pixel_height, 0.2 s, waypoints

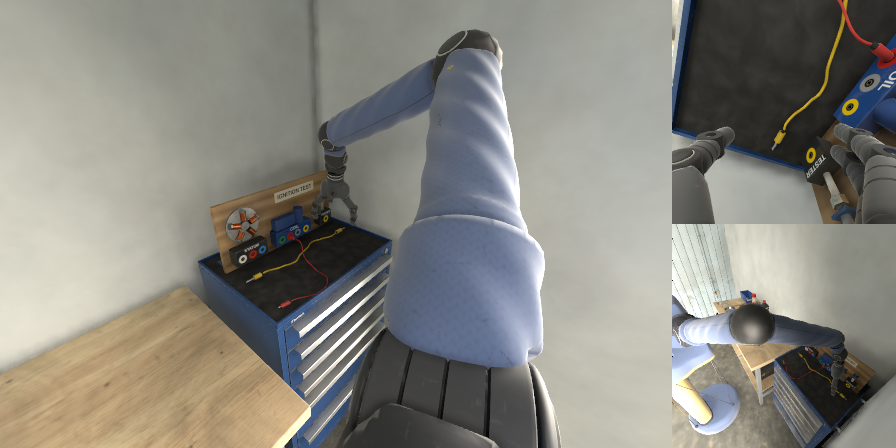R -7 491 1012, -2 97 25, -95 -10 29, 129, tips 0 -77 177, 15 75 178, -15 75 178. Base. Head -64 27. Camera 603, 0 46 89, 100 0 0

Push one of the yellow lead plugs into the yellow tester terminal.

R339214105480528502501t500500500i500500501m500500500 B500500500 E502500
